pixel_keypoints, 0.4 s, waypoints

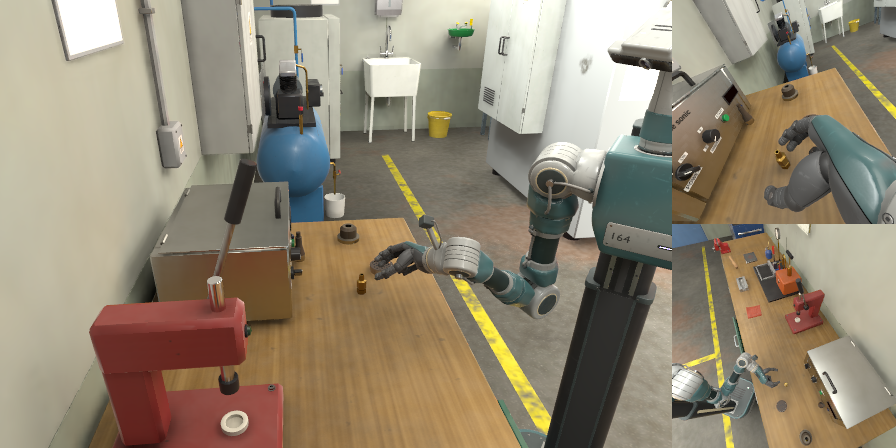R 108 106 1156, -82 46 33, 13 -40 90, 58, tips 15 10 124, 24 83 125, 6 83 125, -10 40 66, -22 39 60. Camera 709, -1 -90 -44

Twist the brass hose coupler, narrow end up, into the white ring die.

R588545557547590553547563554t499500500i500500500m500500500r500500500l500500500
